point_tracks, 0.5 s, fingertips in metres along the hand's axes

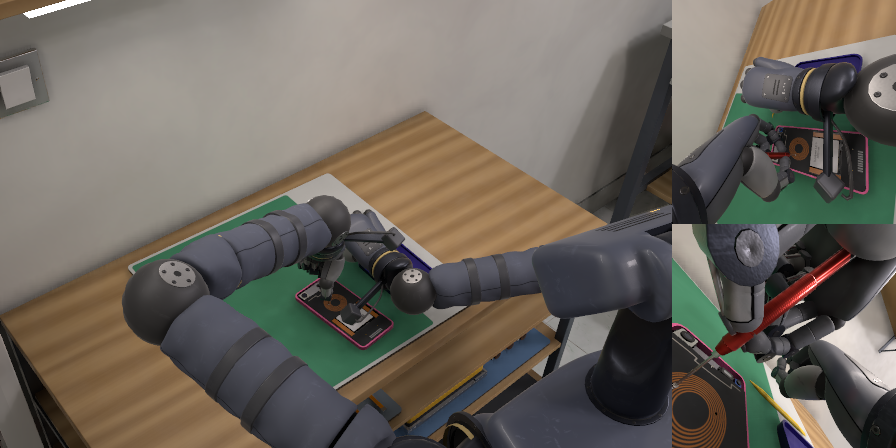R 4 24 1428, -27 -1 96, -50 -85 -15, 0, tips 35 65 102, 21 42 64, 5 40 64, -10 38 59, -22 38 55. L -16 114 1312, -11 86 50, -6 50 -87, 0, tips 18 -36 107, 19 -57 108, 6 -45 63, -10 -43 56, -22 -42 51. Base. Camera 1796, 2 -75 -66
0: (357.3, 237.9, 1.312)
1: (340.1, 240.9, 1.429)
2: (334.4, 231.4, 1.426)
3 thumb: (0.035, 0.065, 0.102)
4 index: (0.021, 0.042, 0.064)
5 middle: (0.005, 0.040, 0.064)
6 ring: (-0.010, 0.038, 0.059)
7 little: (-0.022, 0.038, 0.055)
10: (333.3, 229.7, 1.252)
11: (324.8, 295.8, 1.304)
12: (325.7, 288.8, 1.321)
13 thumb: (0.018, -0.036, 0.107)
14 index: (0.019, -0.057, 0.108)
15 middle: (0.006, -0.045, 0.063)
16 ring: (-0.010, -0.043, 0.056)
17 little: (-0.022, -0.042, 0.051)
base: (0.000, 0.000, 0.000)

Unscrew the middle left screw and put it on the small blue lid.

0: (357.1, 238.1, 1.313)
1: (339.9, 241.1, 1.430)
2: (334.3, 231.6, 1.427)
3 thumb: (0.034, 0.065, 0.102)
4 index: (0.021, 0.042, 0.065)
7 little: (-0.022, 0.037, 0.055)
10: (333.2, 230.9, 1.255)
11: (325.3, 297.3, 1.305)
12: (325.5, 290.3, 1.323)
13 thumb: (0.019, -0.044, 0.103)
14 index: (0.020, -0.051, 0.105)
